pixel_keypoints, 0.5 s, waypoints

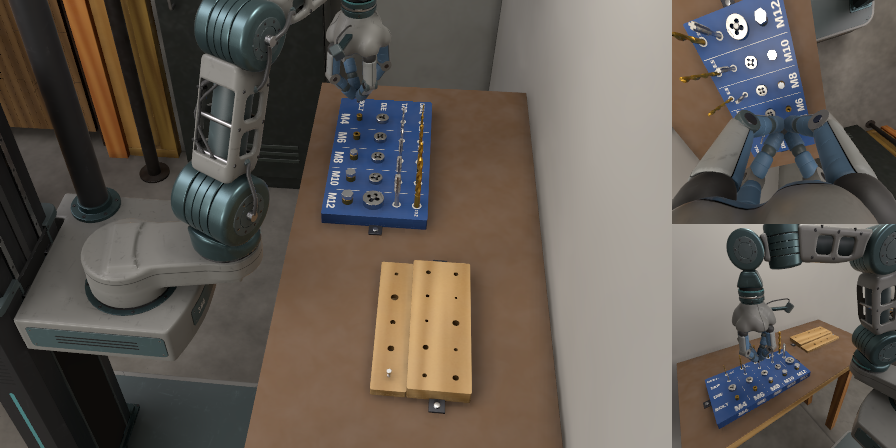R 41 -246 1399, 2 70 71, -38 -65 65, 6, tips 0 -12 157, 12 0 157, 0 13 157, -13 0 157. Base. Camera 980, -2 -70 -71

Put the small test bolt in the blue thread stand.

R519249545523333545515326541t500506497i489500494m500488493r511500494
